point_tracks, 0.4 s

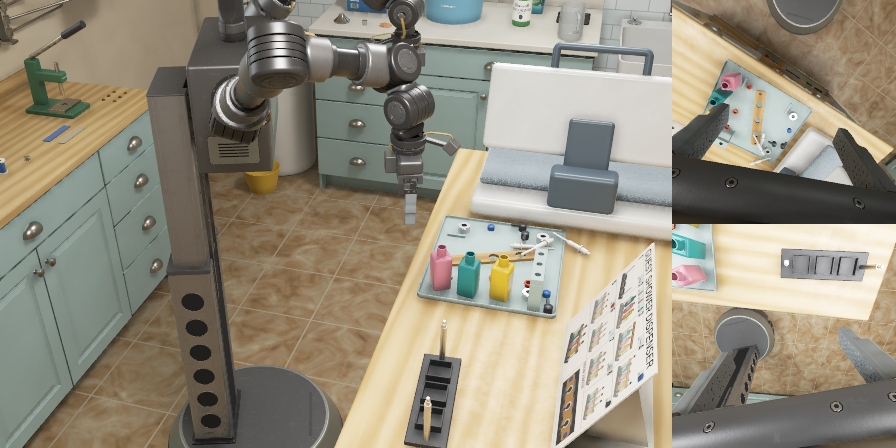R 142 -42 1604, 3 85 53, 3 53 -85, 110. L 167 -312 1941, 3 85 53, -3 -53 85, 110. Base. Camera 1230, -3 -85 -53
0: (407.2, 148.4, 1.540)
1: (402.7, 186.2, 1.659)
2: (409.2, 219.3, 1.549)
10: (404.8, 46.5, 1.877)
11: (401.2, 83.9, 1.996)
12: (406.5, 105.2, 1.886)
base: (0.000, 0.000, 0.000)

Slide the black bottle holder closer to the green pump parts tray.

0: (405.9, 149.5, 1.537)
1: (401.6, 187.1, 1.656)
2: (408.0, 220.4, 1.546)
10: (404.7, 47.0, 1.874)
11: (401.1, 84.4, 1.993)
12: (406.4, 105.7, 1.883)
base: (0.000, 0.000, -0.158)
